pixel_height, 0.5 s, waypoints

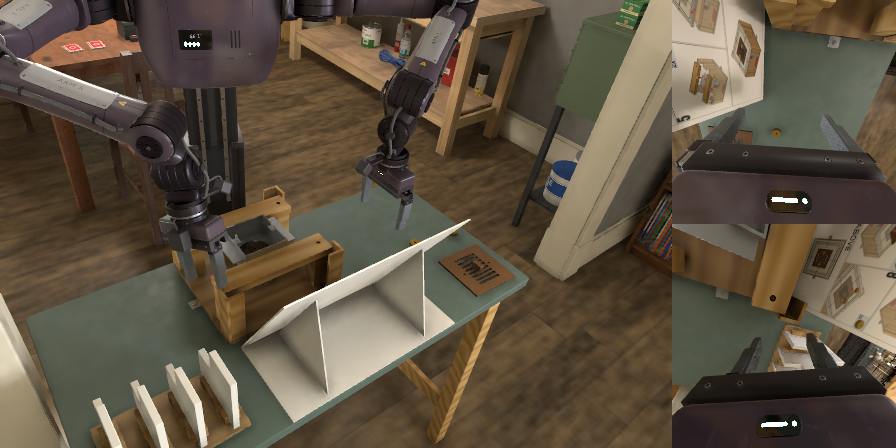R -181 671 659, 19 96 -22, 85 -28 -45, 63. L 162 684 916, 0 100 0, -61 0 80, 110. Base. Camera 846, 5 62 78, 100 -8 0

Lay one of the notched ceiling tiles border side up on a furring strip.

R208306169514601465500 L381209162 B500500500
